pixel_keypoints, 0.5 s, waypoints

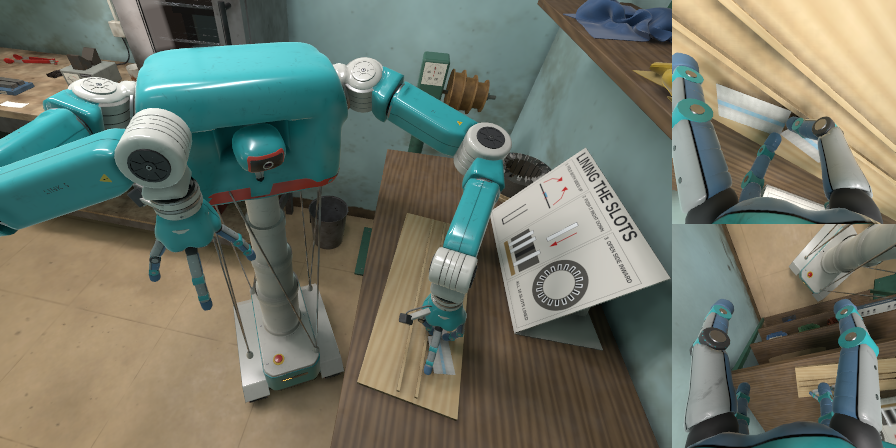R -210 65 520, -3 70 71, 95 -19 24, 126, tips 0 -73 123, 72 0 123, 0 72 123, -72 0 123. L 228 242 722, 10 75 66, -89 -24 40, 13, tips 0 13 123, 96 0 108, 0 -14 124, -97 0 108. Base. Camera 1605, 3 -71 -71

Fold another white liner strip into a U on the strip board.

R346476501319575501414544500t500500500i500500500m500500500r500500500 L608607525595651523612661518t500501501i500500500m500500500r500500500 B500500500
